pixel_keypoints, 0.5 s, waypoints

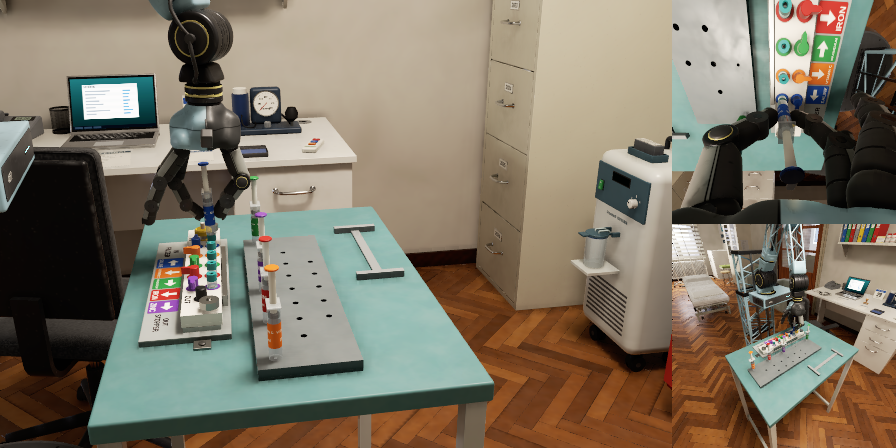R -215 -29 1150, -2 94 33, -99 3 -15, 13, tips 0 -19 175, 30 95 176, 0 17 178, -30 95 176. Camera 466, -1 -94 -34

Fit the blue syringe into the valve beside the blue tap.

R370368500387472501359473499t500491500i500510495m500509500r500510495
